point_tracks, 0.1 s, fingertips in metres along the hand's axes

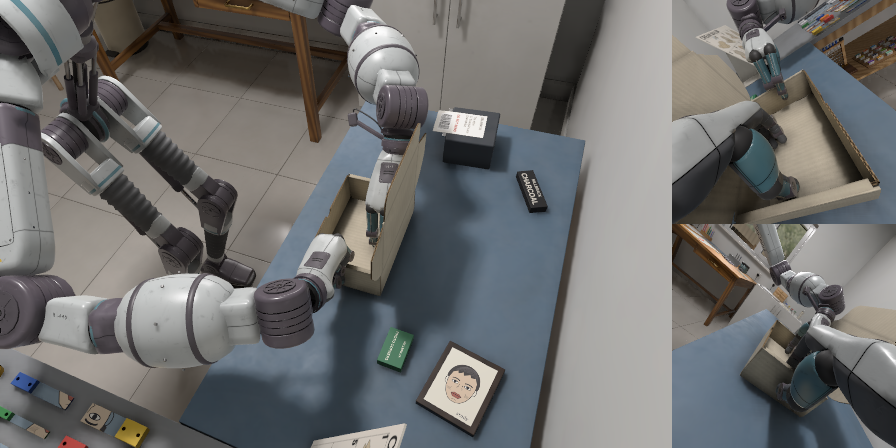R 9 95 1000, 33 33 88, 28 -93 24, 0, tips 21 46 151, 25 72 153, 9 56 78. L 100 2 1094, 9 63 77, 22 -77 60, 65, tips 21 -16 153, 29 -101 155, 6 -101 155. Base. Camera 881, -8 -63 -78
0: (317.5, 254.5, 0.894)
1: (338.2, 276.5, 0.998)
2: (341.1, 266.7, 1.003)
3 thumb: (0.021, 0.046, 0.151)
4 index: (0.025, 0.072, 0.153)
5 middle: (0.009, 0.056, 0.078)
10: (380.7, 185.1, 1.001)
11: (385.1, 208.7, 1.120)
12: (378.5, 239.5, 1.069)
13 thumb: (0.021, -0.016, 0.153)
14 index: (0.029, -0.101, 0.155)
15 middle: (0.006, -0.101, 0.155)
base: (0.000, 0.000, 0.000)

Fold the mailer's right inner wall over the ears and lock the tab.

0: (321.3, 260.4, 0.907)
1: (340.6, 281.6, 1.012)
2: (343.5, 271.7, 1.017)
3 thumb: (0.022, 0.047, 0.151)
4 index: (0.026, 0.066, 0.151)
10: (381.5, 194.1, 1.023)
11: (385.2, 216.8, 1.141)
12: (378.9, 247.1, 1.090)
13 thumb: (0.024, -0.020, 0.154)
14 index: (0.029, -0.108, 0.155)
15 middle: (0.006, -0.102, 0.155)
base: (0.000, 0.000, 0.001)
